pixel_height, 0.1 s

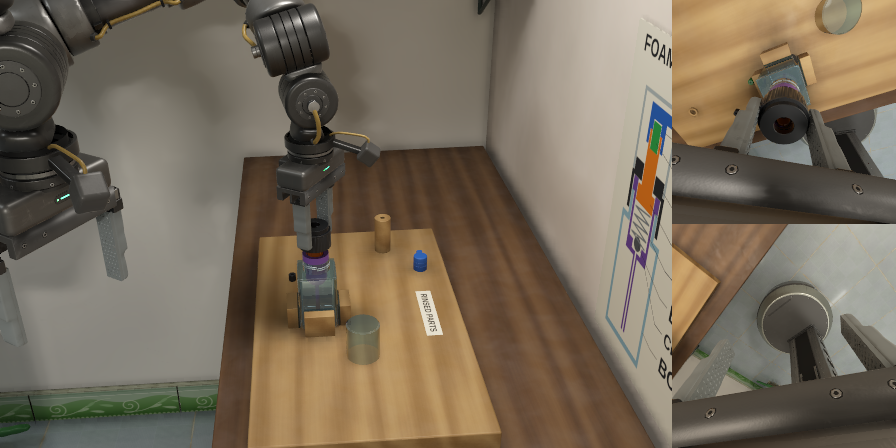R -255 394 607, 0 100 0, -52 0 -85, 110. L -47 558 1014, 0 100 0, -49 0 -87, 46. Base. Camera 738, -1 47 88, 100 3 0

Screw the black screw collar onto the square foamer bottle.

R067296343 L314233178500482500492 B500500500
